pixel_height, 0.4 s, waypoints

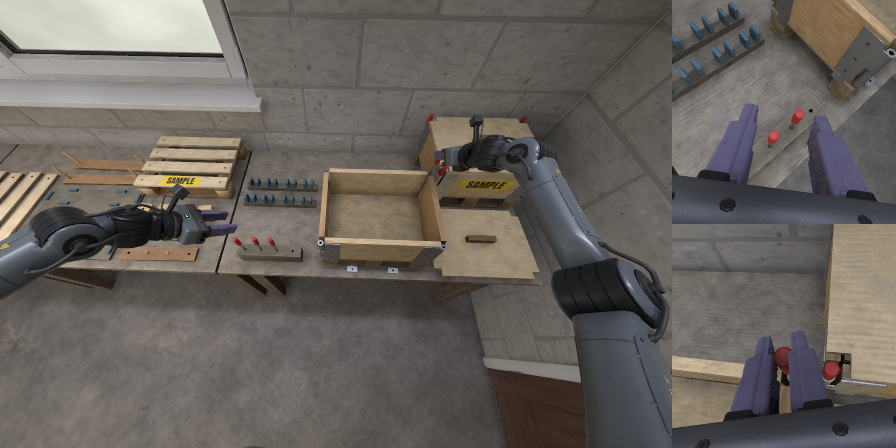R 350 548 554, -16 69 71, 98 0 22, 15. L -304 549 299, 55 71 44, 63 0 -78, 44. Base. Head 6 62. Camera 866, 0 88 47, 100 0 0

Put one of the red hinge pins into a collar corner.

R435162278500500500486 B500500500 E500500
